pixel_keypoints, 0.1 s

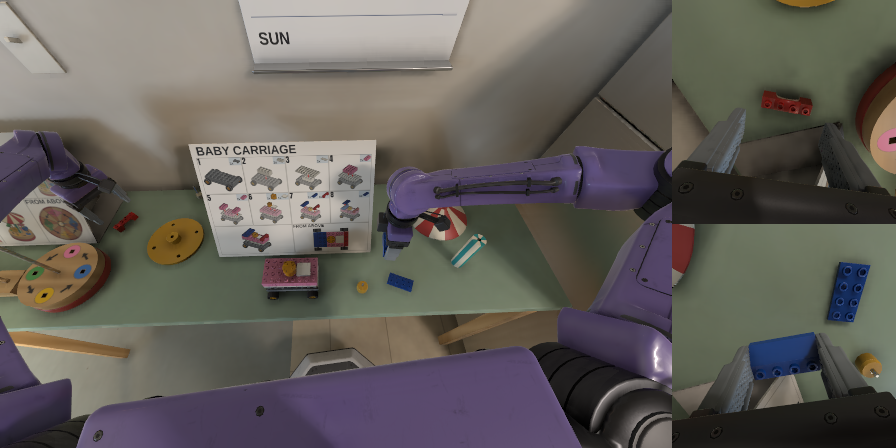R 141 51 632, 0 55 83, -9 83 -55, 63. L -629 -44 678, -11 51 85, -42 75 -50, 76. Base. Camera 617, 0 -55 -83

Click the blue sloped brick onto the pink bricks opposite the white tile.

R558487464545510466552546474 L241433500 B500500500
